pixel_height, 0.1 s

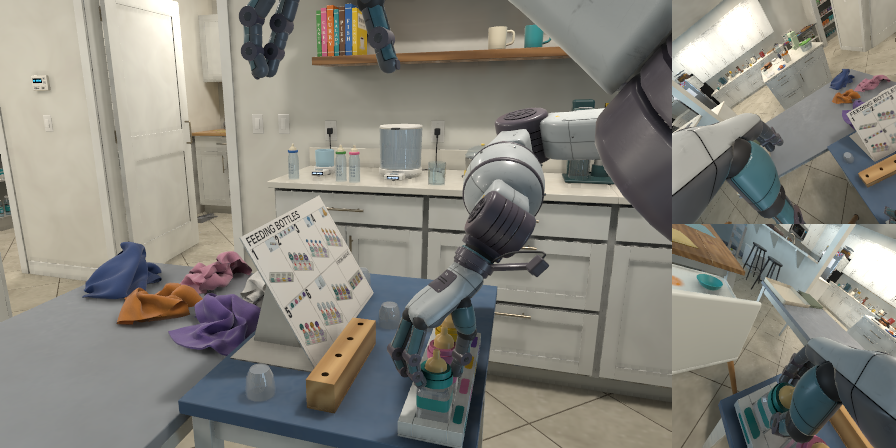R 150 432 733, 1 100 -1, -96 0 -29, 46, tips 21 24 153, 30 90 154, 6 91 154. L -12 -33 602, 0 100 0, 96 0 -29, 119, tips 22 14 152, 30 -130 154, 6 -130 154. Base. Camera 535, 0 25 97, 100 2 0

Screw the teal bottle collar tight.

R434370103501553500485t502523495i499485497m500492498 L323059568 B500500500
